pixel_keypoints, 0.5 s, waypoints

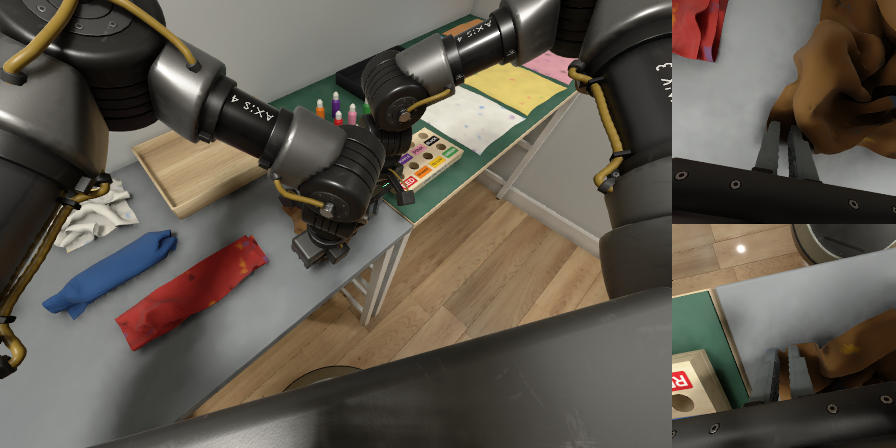R 79 -29 633, 0 57 82, -73 56 -39, 12. L -31 62 567, -14 41 90, 78 -52 36, 11. Base. Head -14 55. Camera 515, 0 -57 -82

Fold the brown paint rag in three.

R541423506537476501532483508 L488512502488540500478550504 B500500500
